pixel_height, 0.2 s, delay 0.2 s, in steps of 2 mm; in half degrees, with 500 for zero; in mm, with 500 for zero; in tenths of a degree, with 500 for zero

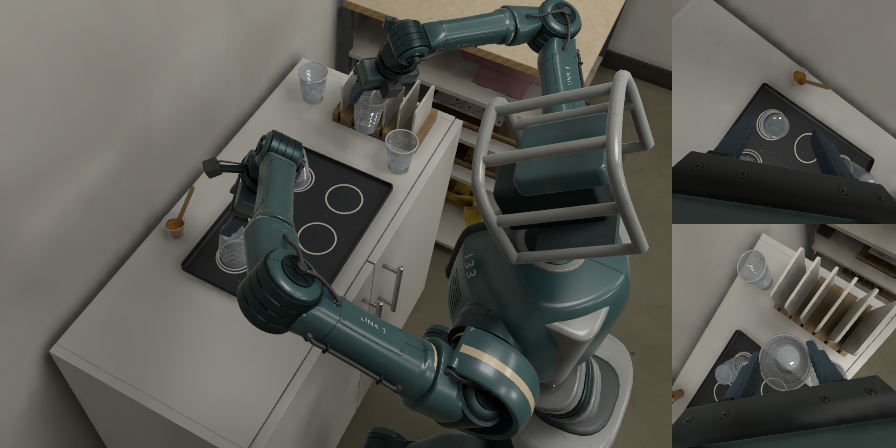R 98 1038 1099, -26 92 31, 93 14 35, 60. L -153 1051 813, -44 89 15, 13 -10 99, 76. Base. Camera 2002, 2 80 60, 100 -3 0

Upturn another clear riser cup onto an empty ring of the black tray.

R357090502467500518497 L232197495528494477496 B500500500
